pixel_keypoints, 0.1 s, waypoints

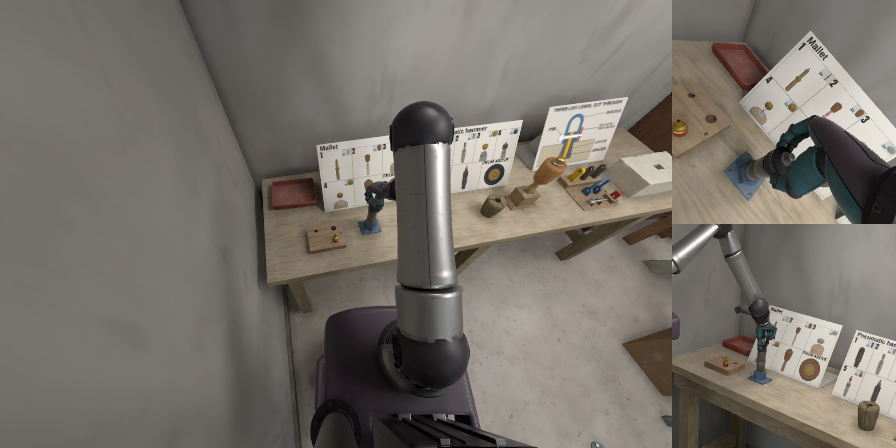R 147 -76 973, 0 53 85, -48 -74 46, 34, tips 14 19 124, 24 68 125, 6 68 125, -10 42 56, -22 41 51. Camera 945, 0 -54 -84

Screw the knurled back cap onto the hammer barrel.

R541439499535476501537464497t504526493i498488497m500489496r500500500l501499501
